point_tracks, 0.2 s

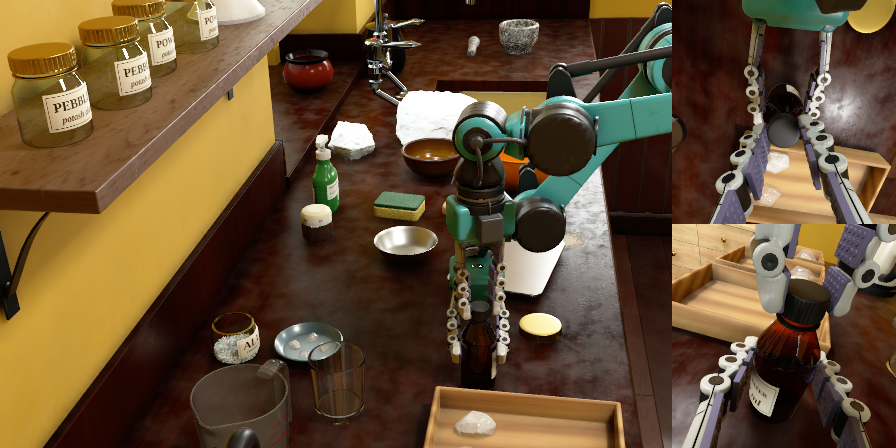R 207 181 1264, -9 72 -69, -99 0 13, 49. L 203 110 1231, 6 90 44, 98 -14 14, 29. Camera 789, -6 -90 -44
0: (475.9, 284.2, 1.346)
1: (501.7, 348.2, 1.259)
2: (453.5, 347.3, 1.269)
10: (479.1, 224.9, 1.179)
11: (494.9, 298.2, 1.235)
12: (461.6, 303.5, 1.228)

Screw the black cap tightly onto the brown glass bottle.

0: (476.0, 284.1, 1.345)
1: (498.8, 348.1, 1.259)
2: (456.7, 347.4, 1.267)
10: (479.3, 225.5, 1.181)
11: (491.9, 303.1, 1.227)
12: (464.6, 299.3, 1.240)
